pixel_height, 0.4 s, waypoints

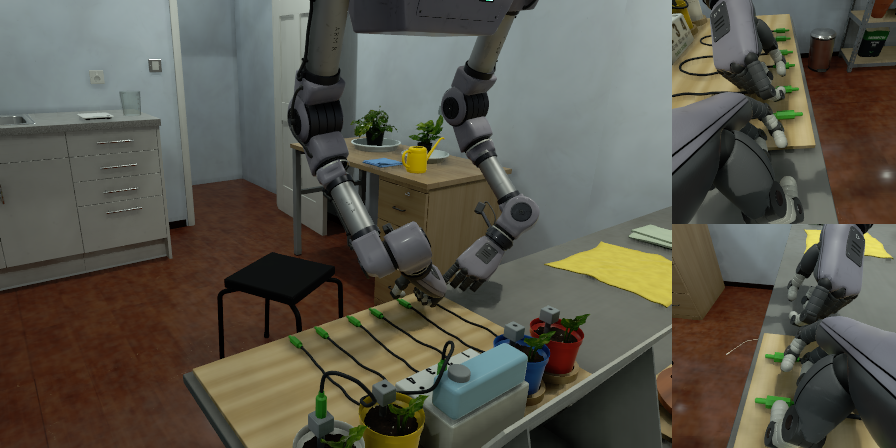R 170 507 988, -31 86 41, 91 13 40, 19, tips 15 23 108, 23 70 109, 5 43 74, -11 40 66, -27 38 59. L 281 507 1066, -31 86 41, 64 -13 76, 19, tips 15 -23 108, 23 -70 110, 5 -43 74, -11 -40 66, -27 -38 59. Base. Camera 541, 0 32 95, 100 -1 0

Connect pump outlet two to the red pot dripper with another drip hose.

R406306013500504500493t500505500i499494500m500500500r500500500l500500500 L451281034500500500499t500500500i500501500m500500500r500500499l500500499 B500500500
